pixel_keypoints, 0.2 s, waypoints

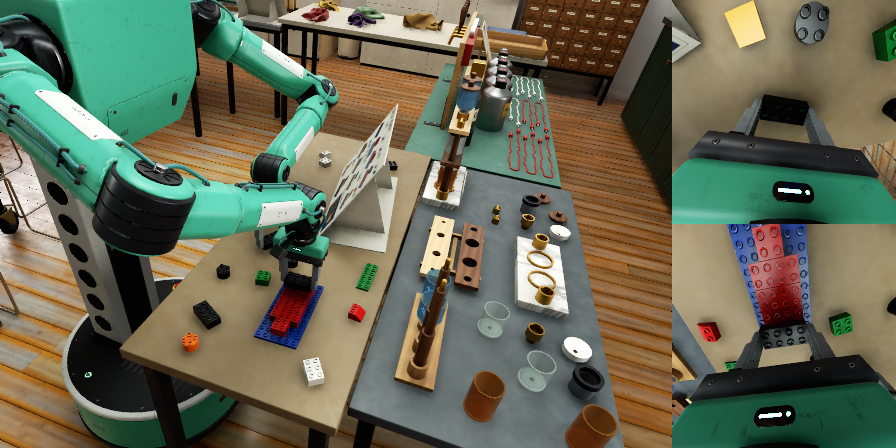R -83 125 991, -9 80 59, -96 -23 18, 62. L -174 37 1171, -8 80 59, -73 35 -58, 62. Base. Camera 1475, 8 -80 -59

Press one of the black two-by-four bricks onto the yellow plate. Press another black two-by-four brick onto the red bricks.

R465520502478587503448576501 L435463500423527502446512498 B500500500
